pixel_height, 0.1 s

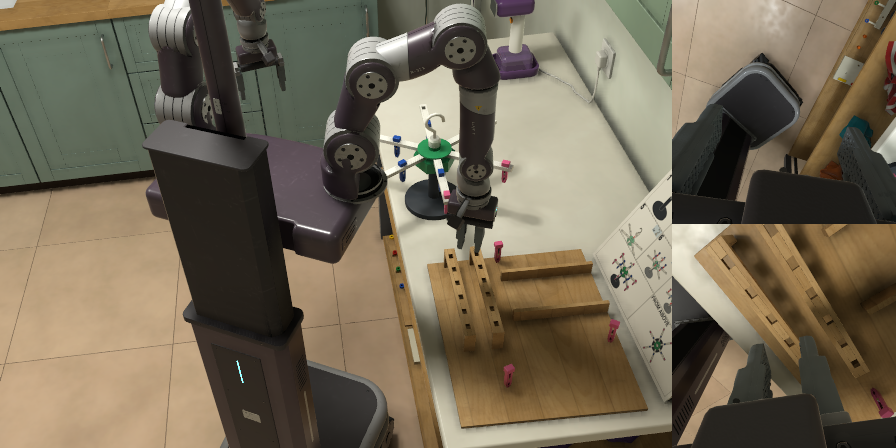R 199 1182 1192, -1 100 0, 94 1 -34, 26. L -268 1090 1694, 0 100 -1, 96 0 28, 94. Base. Camera 1363, -5 68 73, 100 7 0

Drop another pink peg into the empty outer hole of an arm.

R482268166499523499500 L261088274500500500500 B500500500
